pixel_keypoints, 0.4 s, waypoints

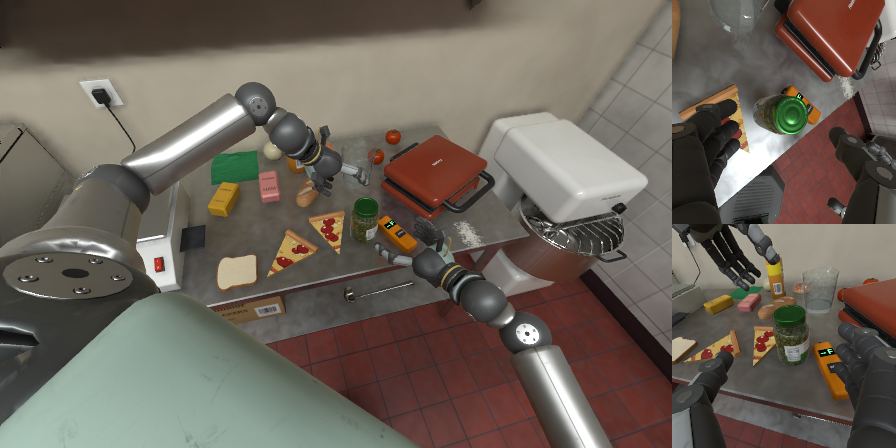R 157 33 698, -49 -47 73, 86 -36 35, 107, tips 0 -63 145, 23 62 147, 0 62 147, -23 62 147. L 24 -108 753, 52 32 80, 84 -1 -54, 94, tips 0 57 145, 23 -55 147, 0 -55 147, -23 -55 147. Camera 1523, 0 -63 -78

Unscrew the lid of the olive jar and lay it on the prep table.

R573562638525530622566504606t500500500i500501500m500501500r500501500 L521401525547455543504447506t500501500i500500501m500500501r500500500
